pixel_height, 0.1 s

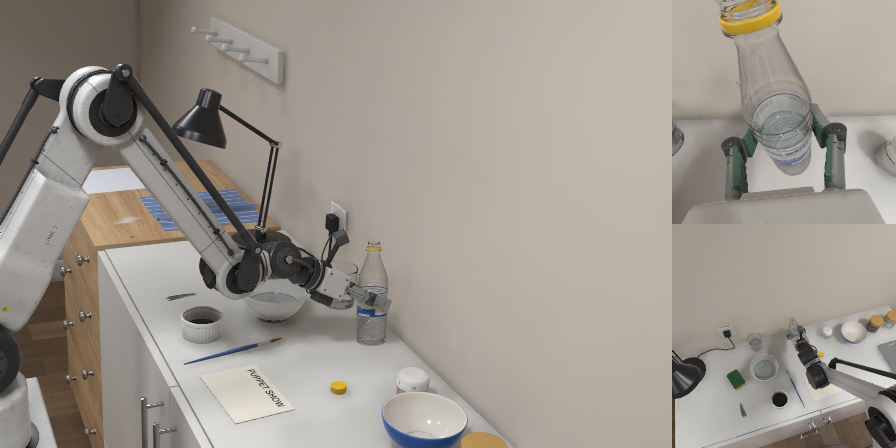R 136 806 1688, 83 45 33, 45 -17 -88, 56. Camera 925, 2 36 93, 100 -6 0

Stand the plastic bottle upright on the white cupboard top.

R381315104516499505495
